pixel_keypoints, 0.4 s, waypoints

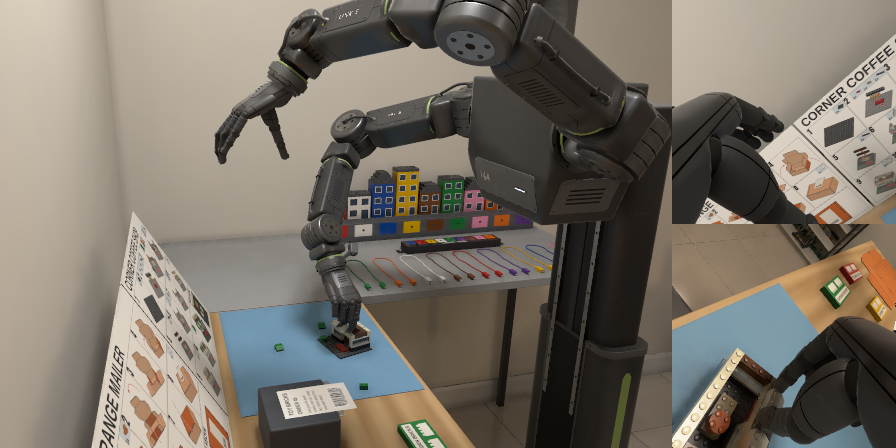R 24 212 1224, -3 95 30, 50 27 -82, 7, tips 13 24 105, 13 49 105, 5 38 53, -8 35 47, -18 35 43. L -131 -110 927, -1 96 29, 96 -7 27, 81, tips 13 10 103, 18 -89 104, 3 -90 105, -11 -90 102, -24 -88 86. Base. Camera 1412, 1 -96 -29

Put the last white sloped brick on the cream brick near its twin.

R512565498506639501515649496t500494500i499509500m500500501r500499501l500500501 L415280500 B500500500
